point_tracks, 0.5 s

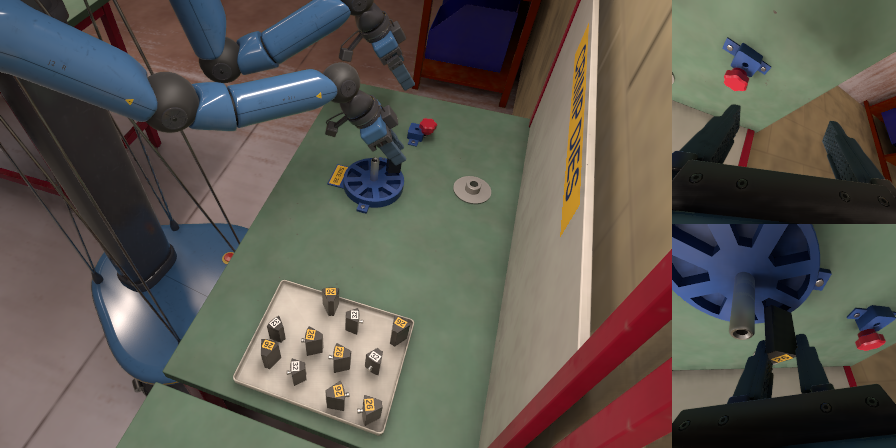R 136 -159 1058, 57 50 65, -4 -77 63, 29. L 159 -368 1142, 52 47 71, -16 -77 62, 94. Camera 800, 0 -63 -78
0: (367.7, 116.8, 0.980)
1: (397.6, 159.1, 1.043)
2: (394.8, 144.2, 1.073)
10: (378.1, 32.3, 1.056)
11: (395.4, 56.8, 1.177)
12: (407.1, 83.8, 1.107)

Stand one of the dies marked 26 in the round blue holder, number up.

0: (366.6, 119.2, 0.983)
1: (396.0, 156.6, 1.055)
2: (394.8, 150.5, 1.067)
10: (377.9, 32.1, 1.056)
11: (395.2, 56.7, 1.177)
12: (406.9, 83.6, 1.106)
